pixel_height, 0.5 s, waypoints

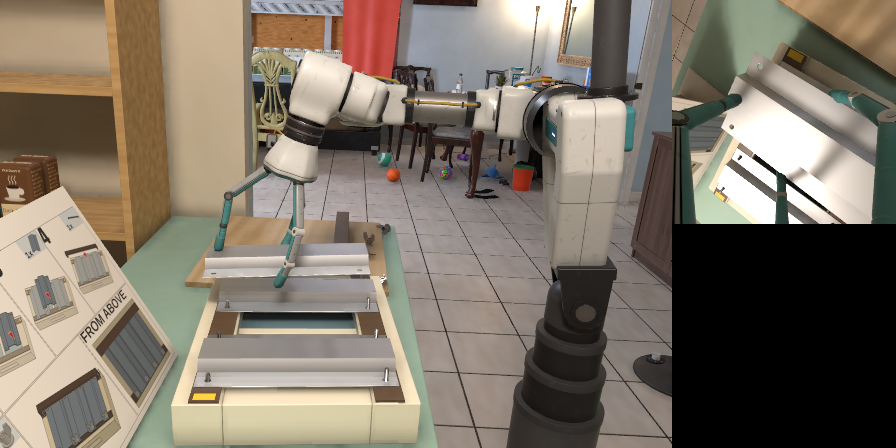R -108 348 847, -30 95 -2, 95 30 4, 130, tips 0 -68 201, 64 33 200, -66 34 200. Base. Camera 483, 1 32 95, 100 -4 0

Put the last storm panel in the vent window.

R268295108499498499485t500500500i489497501m511497501 B500500500
